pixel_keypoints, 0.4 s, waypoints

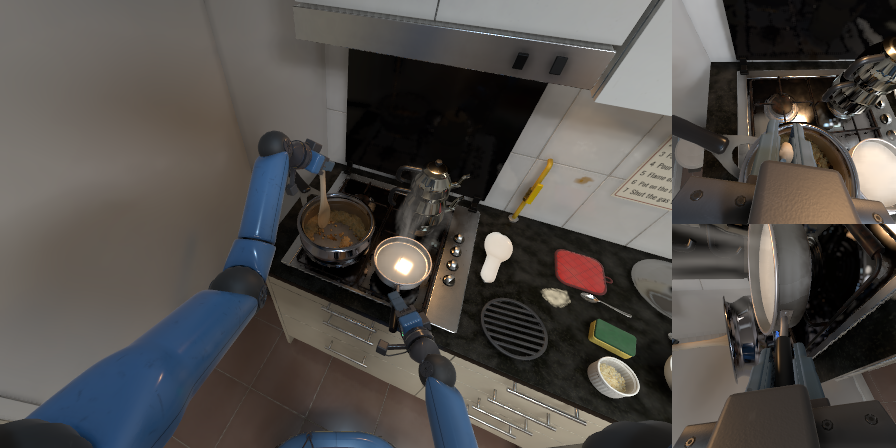R 162 210 816, -22 -46 86, 27 81 51, 23. L -26 -171 854, 48 -2 88, 77 49 -41, 14. Base. Head 0 50. Camera 911, 0 -64 -77

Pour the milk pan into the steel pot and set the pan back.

R577663499557608506558616492 L458415462486427470482422464 B500500500 E501500
